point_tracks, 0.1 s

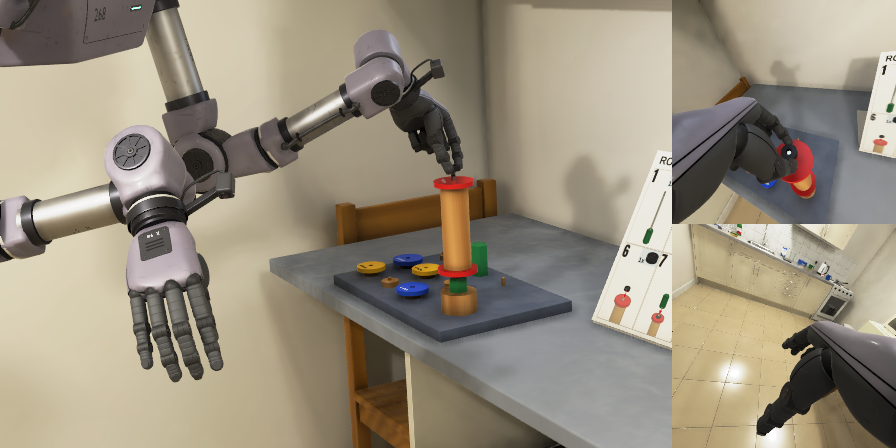R -135 129 1173, 30 94 16, 6 15 -99, 96, tips 15 -12 123, 26 105 124, 5 106 125, -16 106 122, -40 102 103. L 187 -98 1827, 36 93 6, -37 20 -91, 9, tips 15 -29 124, 22 -63 126, 5 -43 67, -12 -41 60, -27 -39 54. Base. Camera 623, -7 -97 -24
0: (170.0, 238.5, 1.154)
1: (209.3, 332.8, 1.230)
2: (203.5, 361.1, 1.116)
3: (0.015, -0.012, 0.123)
4: (0.026, 0.105, 0.124)
5: (0.005, 0.106, 0.125)
6: (-0.016, 0.106, 0.122)
7: (-0.040, 0.102, 0.103)
10: (423.4, 93.7, 1.820)
11: (447.2, 164.0, 1.814)
12: (452.1, 161.3, 1.840)
13: (0.015, -0.029, 0.124)
14: (0.022, -0.063, 0.126)
15: (0.005, -0.043, 0.067)
16: (-0.012, -0.041, 0.060)
17: (-0.027, -0.039, 0.054)
base: (0.000, 0.000, 0.000)

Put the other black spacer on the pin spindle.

0: (169.9, 238.4, 1.154)
1: (209.1, 332.6, 1.231)
2: (203.3, 360.9, 1.116)
10: (424.2, 94.0, 1.823)
11: (448.0, 164.0, 1.819)
12: (451.3, 162.4, 1.837)
13: (0.016, -0.035, 0.123)
14: (0.021, -0.056, 0.124)
16: (-0.011, -0.041, 0.060)
